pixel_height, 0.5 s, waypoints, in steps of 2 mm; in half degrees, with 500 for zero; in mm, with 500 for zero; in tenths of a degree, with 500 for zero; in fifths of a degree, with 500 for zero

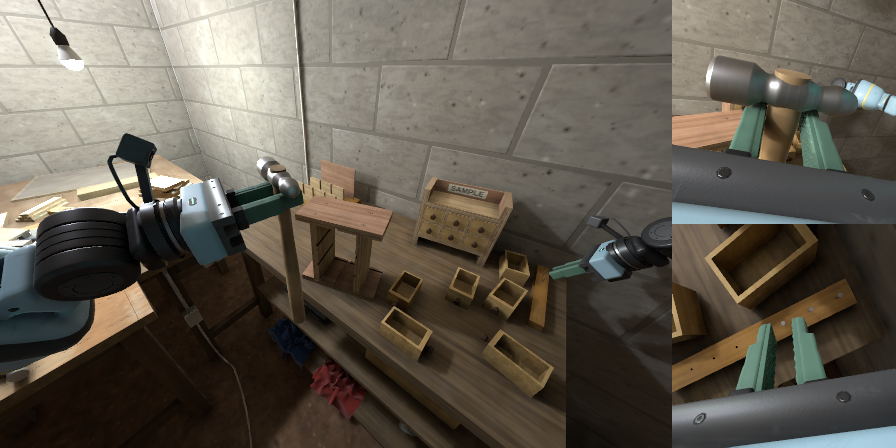R 592 444 418, -28 86 42, 82 -1 57, 16. L -65 136 272, 86 -8 50, 50 -1 -87, 29. Base. Head -4 35. Camera 1333, 0 57 82, 100 0 0

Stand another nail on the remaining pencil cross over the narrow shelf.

R547276432501500501500 L287191599497500507501 B500500500 E501500
